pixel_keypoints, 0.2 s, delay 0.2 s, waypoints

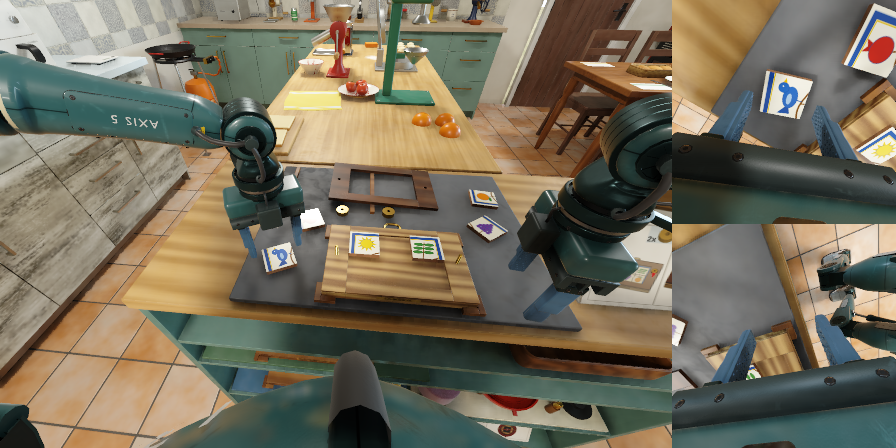R 259 84 358, 0 72 69, -22 68 -70, 69. L -108 35 470, 0 73 69, 93 -25 26, 69. Base. Camera 405, 0 -73 -69

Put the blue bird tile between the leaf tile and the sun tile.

R747495501 L430466544465533535417552538 B500500500
